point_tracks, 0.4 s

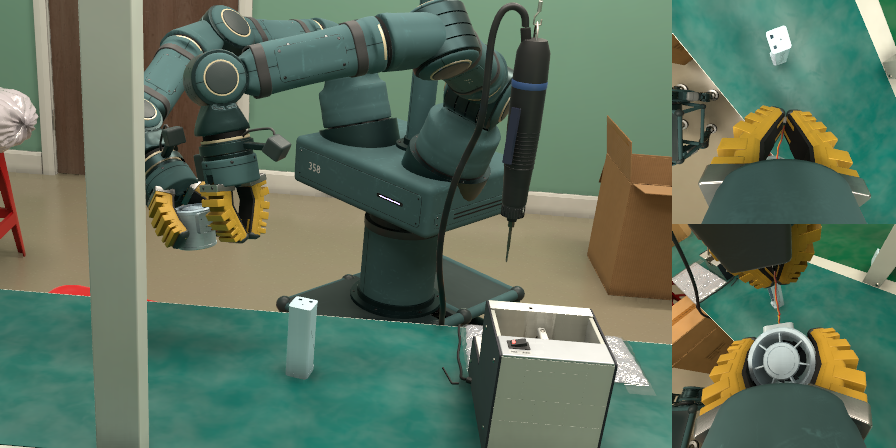R -185 9 1205, 55 76 -35, -72 22 -66, 51. L -121 10 1136, 16 97 16, -71 22 -66, 0. Camera 615, 7 -92 -38
0: (157.1, 164.2, 1.246)
1: (220.3, 223.6, 1.228)
2: (177.5, 235.3, 1.182)
10: (224.5, 138.3, 1.117)
11: (234.8, 232.6, 1.130)
12: (247.1, 229.1, 1.143)

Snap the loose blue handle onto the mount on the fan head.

0: (157.0, 164.1, 1.246)
1: (217.2, 224.2, 1.225)
2: (180.6, 234.2, 1.185)
10: (226.0, 138.9, 1.116)
11: (236.4, 233.3, 1.128)
12: (248.6, 229.7, 1.142)
